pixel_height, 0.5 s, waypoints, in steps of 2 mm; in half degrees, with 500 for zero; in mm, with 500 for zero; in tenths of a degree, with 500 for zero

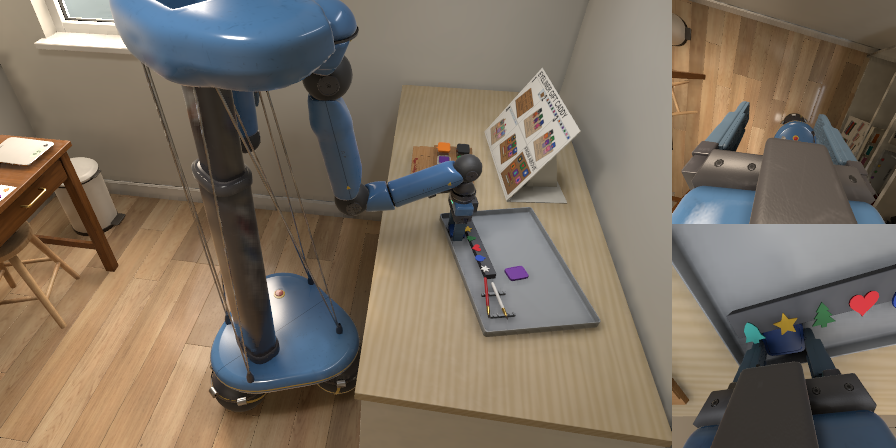R 342 984 1063, 0 100 0, 1 0 -100, 54. L -364 878 1682, -5 96 28, 99 8 -9, 94. Base. Camera 1840, -1 67 74, 100 1 0

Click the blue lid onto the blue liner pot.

R455235428500521500490 L242099481 B500500500
